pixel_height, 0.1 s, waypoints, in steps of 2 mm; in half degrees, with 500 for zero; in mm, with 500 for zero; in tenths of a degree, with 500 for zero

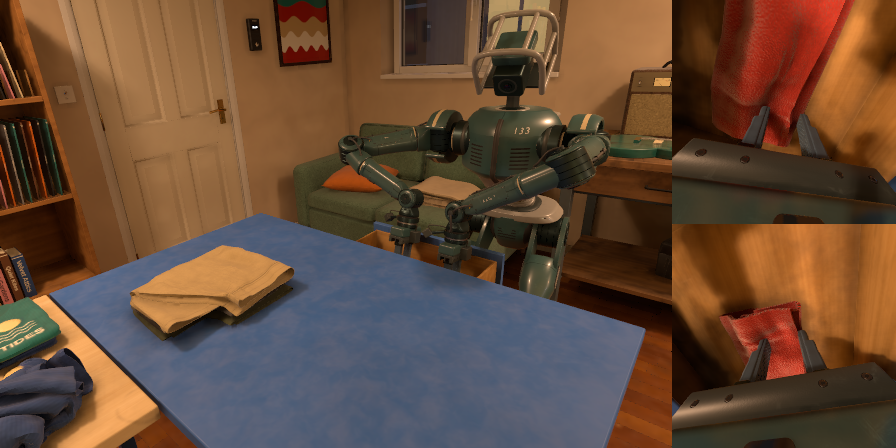R 169 632 1202, -18 96 -20, 64 27 72, 39. L 296 635 1080, -11 99 -13, 66 16 74, 39. Base. Camera 1311, -2 37 93, 100 6 0

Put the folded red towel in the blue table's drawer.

R400264336500500501500 L450282335500500500500 B499500500
